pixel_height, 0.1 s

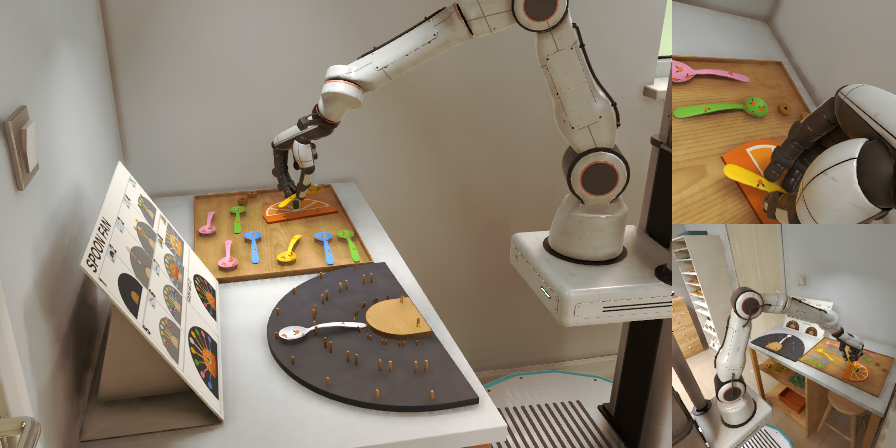R -106 551 1494, -1 100 2, -76 -2 65, 7, tips 21 52 176, 34 80 178, 9 81 178, -15 61 80, -31 59 73. Base. Camera 627, -1 39 92, 100 2 0

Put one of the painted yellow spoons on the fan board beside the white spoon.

R297195076498481500493t501509497i499495498m500497499r500501500l501500500 B500500500
